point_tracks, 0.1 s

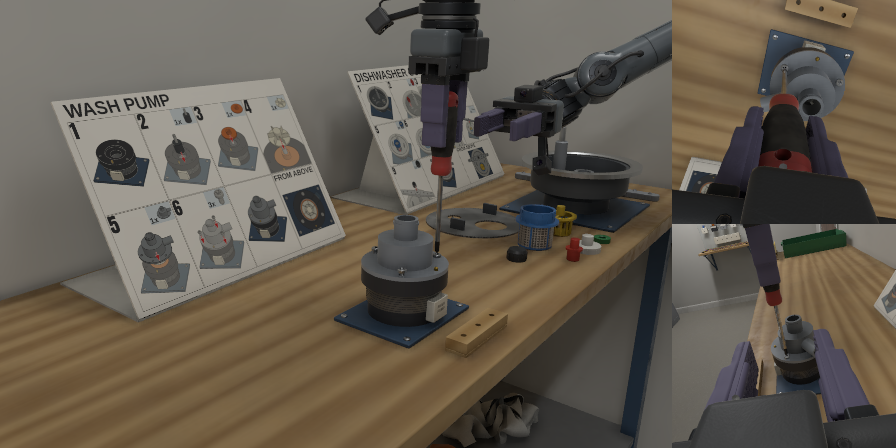R 235 -139 944, -64 29 -71, -77 -20 61, 46. L 130 -110 794, -1 95 30, -59 24 -77, 33. Base. Camera 374, 0 -95 -31
0: (532.5, 112.8, 1.030)
1: (518.8, 129.2, 0.924)
2: (476.9, 124.3, 0.964)
10: (447.2, 30.3, 0.758)
11: (431.1, 136.0, 0.774)
12: (451.3, 130.1, 0.814)
base: (0.000, 0.000, 0.000)

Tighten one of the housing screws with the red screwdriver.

0: (532.5, 112.7, 1.030)
1: (518.7, 129.2, 0.924)
2: (476.9, 124.3, 0.964)
10: (447.4, 32.0, 0.758)
11: (437.9, 135.8, 0.787)
12: (445.6, 133.5, 0.802)
